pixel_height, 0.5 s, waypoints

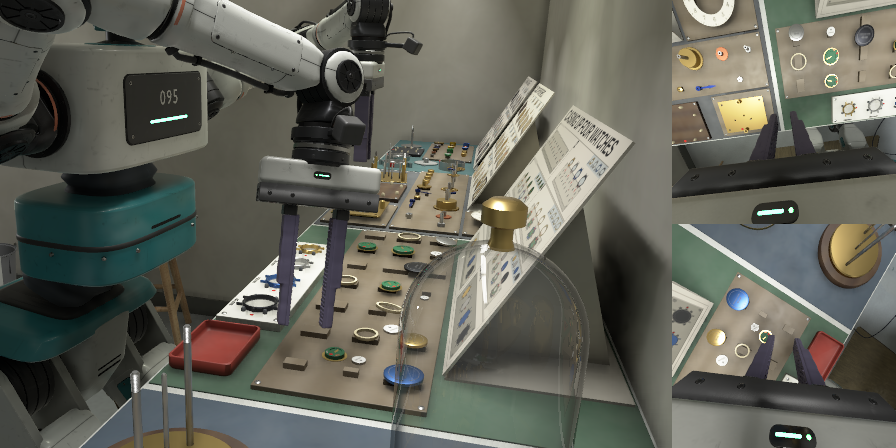R -23 283 645, -6 96 -26, -98 -11 -15, 35. L 56 189 1167, 0 100 0, -23 0 -97, 23. Base. Camera 332, 1 27 96, 100 -4 0

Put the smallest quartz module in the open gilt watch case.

R334318046531466497500 L361153143 B500500500
